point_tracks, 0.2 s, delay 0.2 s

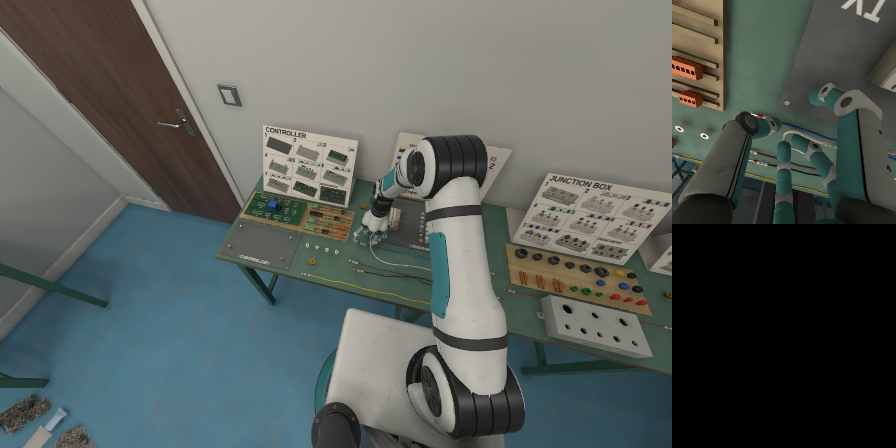R 141 57 1000, -10 67 74, 64 61 -47, 20, tips 0 -18 147, 56 -19 148, 11 15 146, -11 15 147, -53 -17 146. Base. Camera 1760, 0 -55 -83
0: (376.0, 216.8, 0.911)
1: (366.0, 233.7, 1.009)
2: (372.9, 240.0, 0.990)
3: (0.000, -0.018, 0.147)
4: (0.056, -0.019, 0.148)
5: (0.011, 0.015, 0.146)
6: (-0.011, 0.015, 0.147)
7: (-0.053, -0.017, 0.146)
base: (0.000, 0.000, 0.000)

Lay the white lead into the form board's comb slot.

0: (376.0, 216.8, 0.911)
1: (366.5, 234.2, 1.008)
2: (372.5, 239.6, 0.992)
3: (0.000, -0.013, 0.147)
4: (0.052, -0.017, 0.147)
5: (0.009, 0.012, 0.146)
6: (-0.010, 0.014, 0.146)
7: (-0.053, -0.017, 0.147)
